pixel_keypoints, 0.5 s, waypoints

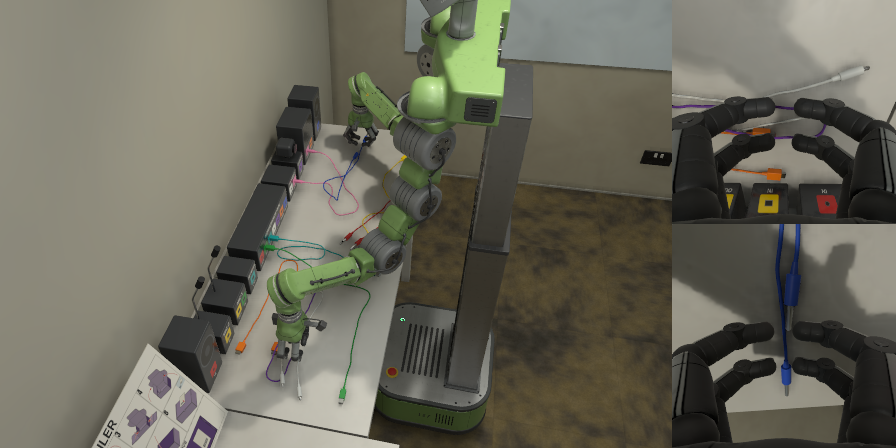R 96 -310 2271, 4 72 70, -95 -18 24, 14, tips 19 -15 131, 18 15 131, -18 15 131, -18 -15 130. L -107 330 1569, 4 72 70, -23 69 -69, 14, tips 19 15 130, 18 -15 130, -18 -16 130, -18 15 130. Base. Camera 2249, -4 -72 -70

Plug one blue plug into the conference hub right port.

R524343503528382503520380503t500501500i500500500m500500500r500500500 L456644499458690501461678498t500500500i500499500m500500500r500501500 B500500500
